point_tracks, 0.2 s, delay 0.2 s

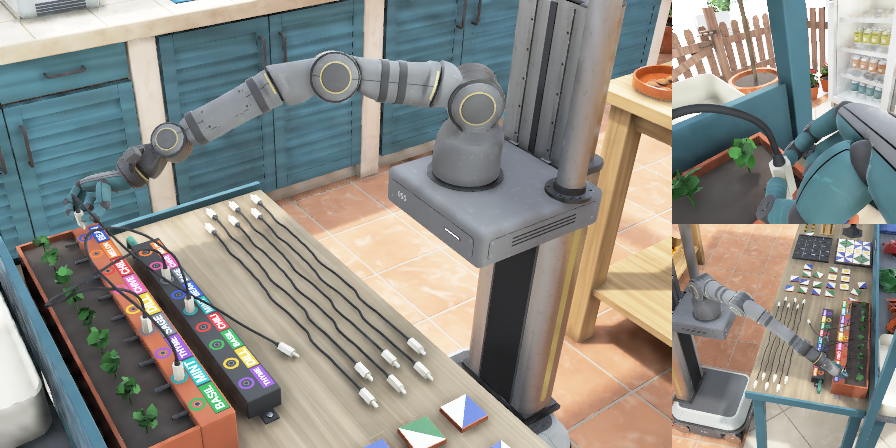R -455 -4 1337, -33 91 -26, -91 -22 35, 3, tips 14 28 90, 15 48 92, 5 38 52. Base. Camera 841, 0 -84 -54
0: (104.5, 160.6, 1.369)
1: (82.0, 222.4, 1.333)
2: (71.7, 219.5, 1.341)
3: (0.014, 0.028, 0.090)
4: (0.015, 0.048, 0.092)
5: (0.005, 0.038, 0.052)
base: (0.000, 0.000, 0.000)

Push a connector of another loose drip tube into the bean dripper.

0: (105.2, 162.6, 1.371)
1: (81.7, 224.1, 1.336)
2: (72.7, 221.5, 1.343)
3: (0.015, 0.035, 0.087)
4: (0.017, 0.040, 0.088)
